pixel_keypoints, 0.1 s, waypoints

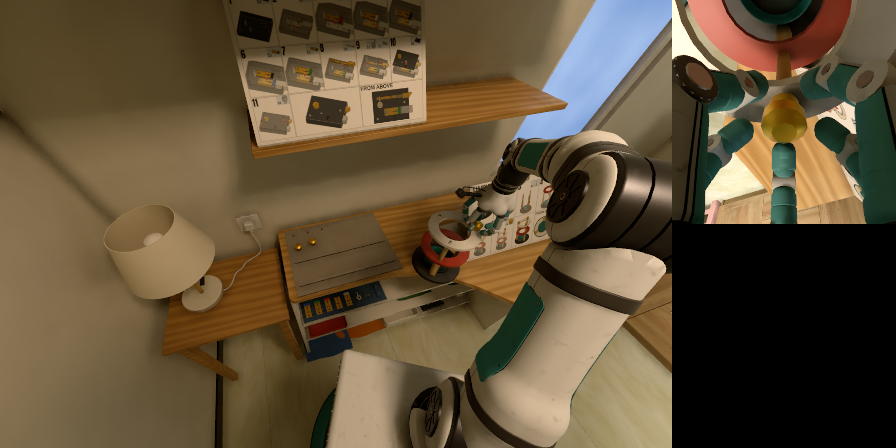R 451 0 769, 0 65 76, 89 -35 30, 44, tips 0 -30 146, 29 -10 147, 18 24 147, -18 24 147, -29 -9 146. Camera 817, 0 -66 -75

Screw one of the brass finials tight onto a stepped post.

R659457499637509486644488511t500499500i500500500m500500500r499501499l500500500
